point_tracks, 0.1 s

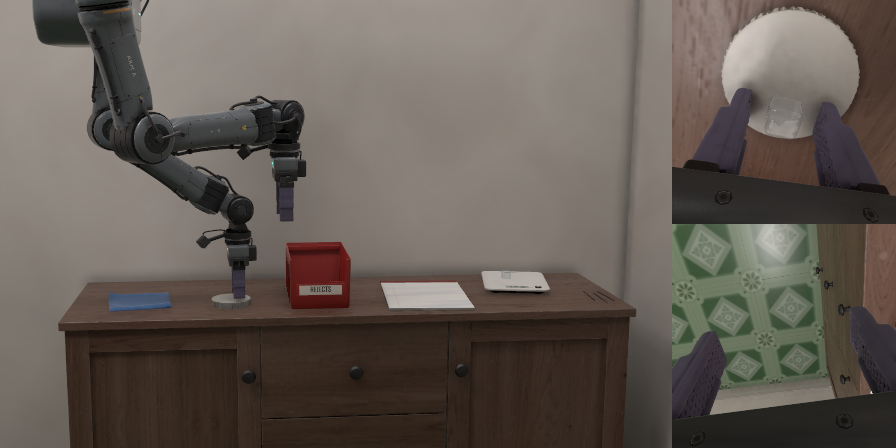R -112 -26 2029, 0 99 16, -13 -16 98, 94. L -244 168 2331, 0 99 17, -16 -16 97, 48. Base. Camera 1380, 0 -99 -16
0: (283.4, 156.3, 2.010)
1: (285.8, 215.2, 1.973)
2: (282.0, 207.4, 2.085)
10: (236.6, 242.8, 2.311)
11: (236.9, 286.7, 2.364)
12: (238.6, 293.1, 2.297)
base: (0.000, 0.000, 0.000)

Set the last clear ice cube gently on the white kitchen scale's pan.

0: (283.4, 156.3, 2.010)
1: (285.8, 215.1, 1.974)
2: (282.0, 207.3, 2.085)
10: (236.7, 242.7, 2.311)
11: (237.3, 287.9, 2.351)
12: (238.3, 291.6, 2.311)
